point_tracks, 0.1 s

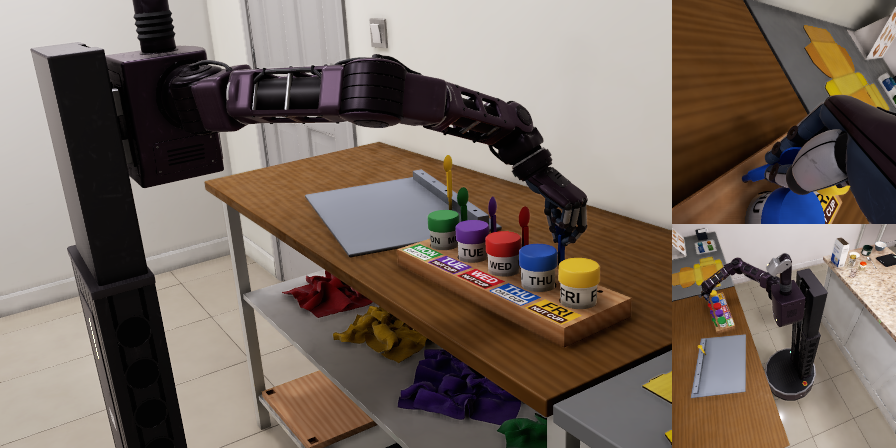R 368 21 1166, 4 94 34, 82 17 -55, 0, tips 12 31 105, 19 42 106, 5 45 105, -9 34 52, -18 33 48. Base. Camera 549, -9 -94 -34
0: (567.3, 164.2, 1.124)
1: (556.0, 234.6, 1.171)
2: (568.5, 236.8, 1.160)
3: (0.012, 0.031, 0.105)
4: (0.019, 0.042, 0.106)
5: (0.005, 0.045, 0.105)
6: (-0.009, 0.034, 0.052)
7: (-0.018, 0.033, 0.048)
base: (0.000, 0.000, 0.000)

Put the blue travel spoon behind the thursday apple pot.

0: (567.5, 168.2, 1.126)
1: (556.4, 238.4, 1.173)
2: (568.6, 240.6, 1.161)
3: (0.013, 0.035, 0.104)
4: (0.020, 0.044, 0.105)
5: (0.005, 0.044, 0.105)
6: (-0.008, 0.034, 0.053)
